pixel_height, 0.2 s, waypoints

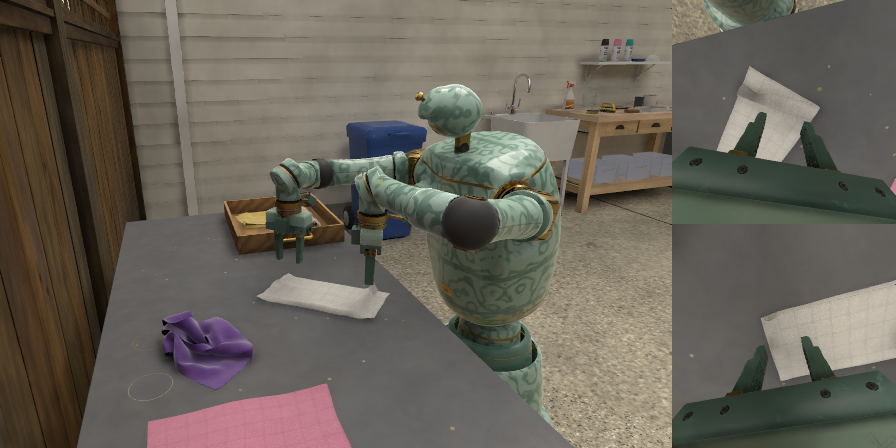R -121 486 1129, -2 100 -1, 92 1 -39, 46. L 77 476 1001, -3 100 1, -10 1 -100, 47. Base. Camera 563, 0 33 94, 100 0 0

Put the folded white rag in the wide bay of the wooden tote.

R290255078500500499503 L367273089499517499503 B500500500
